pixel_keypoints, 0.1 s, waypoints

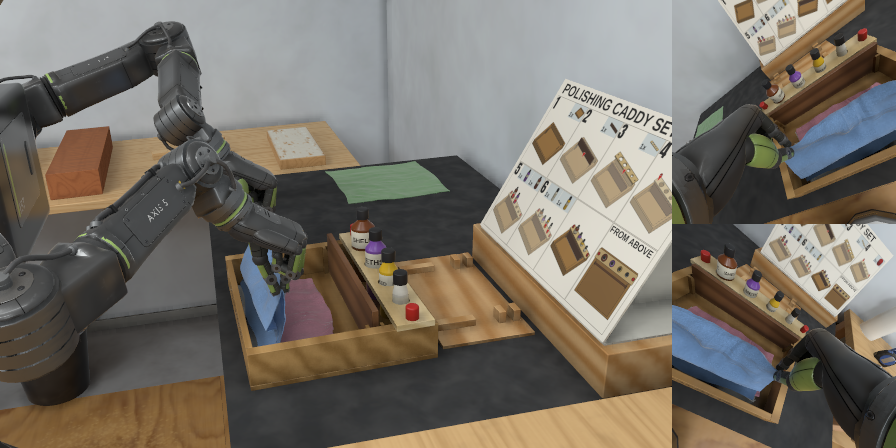R -79 88 996, 4 90 43, 97 -14 20, 0, tips 16 39 126, 18 52 126, 6 45 62, -10 43 56, -22 42 51. L -131 6 1190, 7 94 34, -97 15 -21, 0, tips 15 -38 125, 16 -53 126, 6 -45 63, -10 -43 56, -22 -42 51. Base. Camera 591, -5 -92 -39

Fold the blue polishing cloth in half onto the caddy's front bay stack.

R434465494434582495447579495t501515495i501486496m500500500r500500500l501499500 L411394497413497496424495496t501485495i502514495m500500500r500500500l500500500 B500500500
